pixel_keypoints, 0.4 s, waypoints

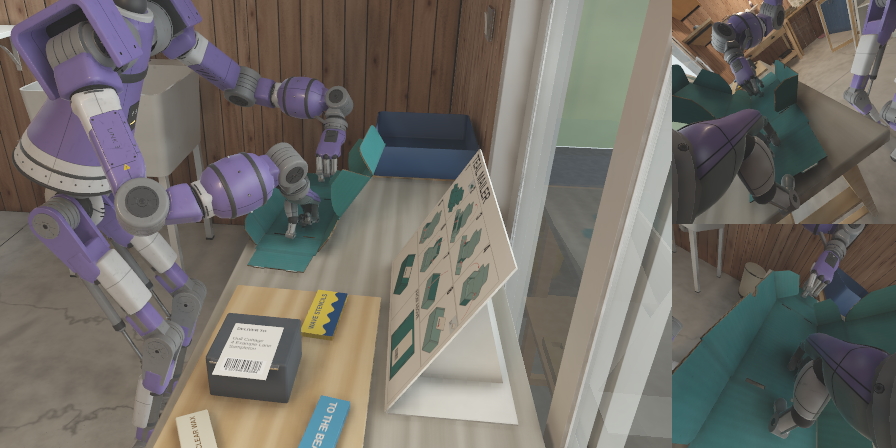R -86 23 1337, -4 92 38, 34 -34 88, 29, tips 16 16 107, 16 77 106, 6 43 74, -10 40 66. L -31 -122 1602, -2 91 41, 20 -40 89, 31, tips 16 -15 107, 16 -78 107, 6 -44 74, -10 -40 66. Base. Camera 646, 1 -88 -47

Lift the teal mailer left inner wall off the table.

R461448506456529500465516505t500500501i498511506m500500500r500500500 L488355476488416475485424479t500498499i500501500m500500499r500500500 B500500500
